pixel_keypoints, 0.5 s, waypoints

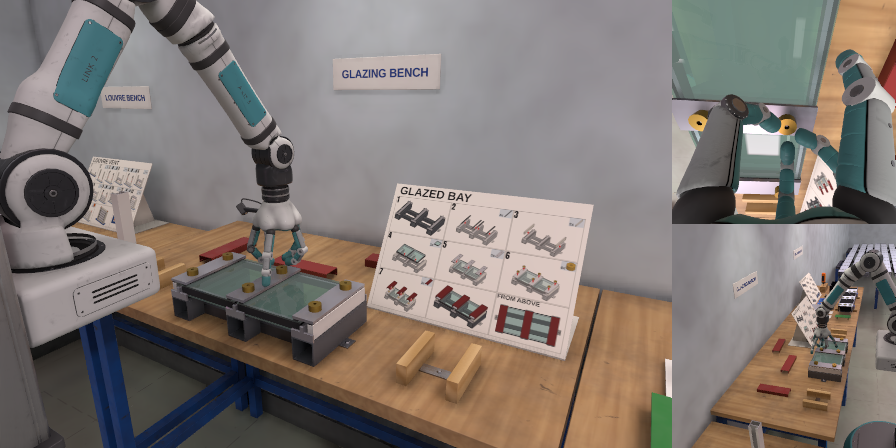R -126 90 1067, 2 95 30, 99 -6 10, 24, tips 0 -19 132, 89 -29 145, 16 12 132, -8 19 133, -90 -29 145. Base. Camera 512, -2 -95 -30

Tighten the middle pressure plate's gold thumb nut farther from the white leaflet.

R422484450418572432435559470t500494500i522493486m500509500r494502499l479493486 B500500500
